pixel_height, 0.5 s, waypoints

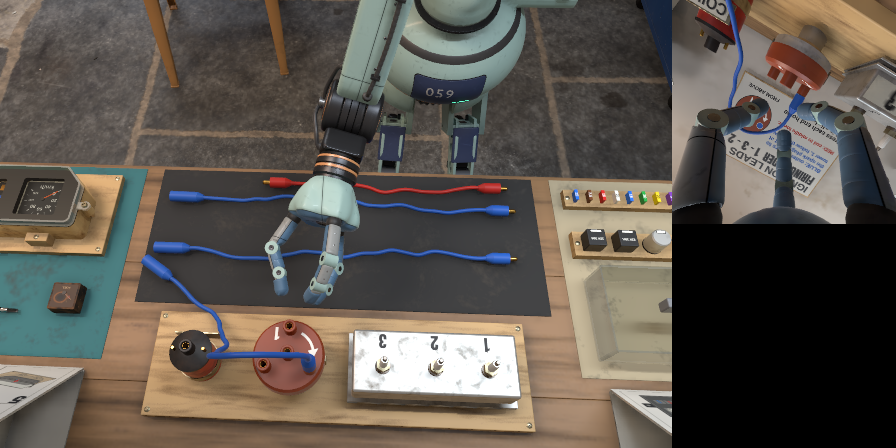R -50 641 240, -26 30 -92, 96 2 -27, 35, tips 0 -27 148, 18 14 147, -22 13 147. Base. Camera 772, -1 89 46, 100 1 0

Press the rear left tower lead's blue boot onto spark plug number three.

R276256131494554415503t500500499i503500500m500500500 B499500500
